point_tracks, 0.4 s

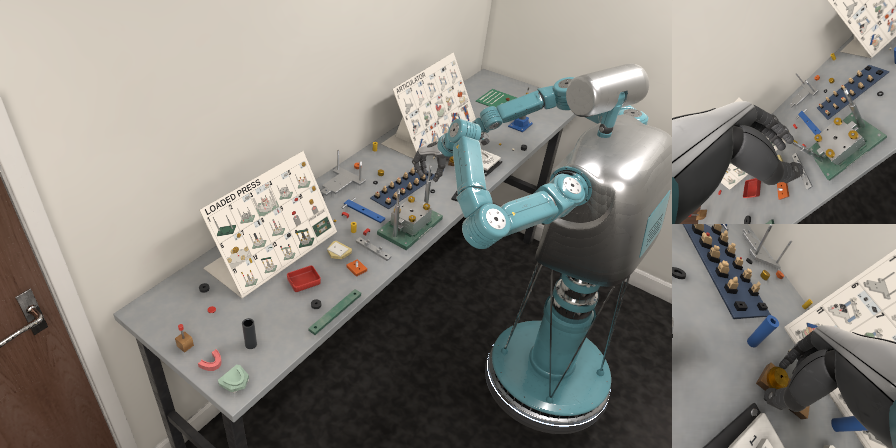R 460 -255 2419, -3 76 65, -95 -23 22, 22, tips 15 21 124, 15 73 125, 6 43 74. L 281 -149 1868, 0 76 64, 74 43 -51, 30, tips 15 -24 125, 24 -69 126, 6 -69 125. Base. Camera 1388, 0 -76 -64
0: (457.8, 131.3, 2.341)
1: (458.2, 158.7, 2.415)
2: (447.6, 156.5, 2.424)
3: (0.015, 0.021, 0.124)
4: (0.015, 0.073, 0.125)
5: (0.006, 0.043, 0.074)
10: (432.2, 139.5, 1.790)
11: (435.2, 176.7, 1.855)
12: (421.5, 170.2, 1.881)
13: (0.015, -0.024, 0.125)
14: (0.024, -0.069, 0.126)
15: (0.006, -0.069, 0.125)
base: (0.000, 0.000, 0.000)

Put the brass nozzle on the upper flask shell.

0: (457.8, 131.3, 2.341)
1: (457.3, 158.5, 2.415)
2: (448.5, 156.6, 2.423)
3: (0.015, 0.025, 0.124)
4: (0.015, 0.068, 0.125)
5: (0.006, 0.043, 0.075)
10: (432.2, 139.5, 1.790)
11: (435.2, 176.7, 1.855)
12: (421.6, 170.2, 1.880)
14: (0.024, -0.070, 0.126)
15: (0.007, -0.070, 0.126)
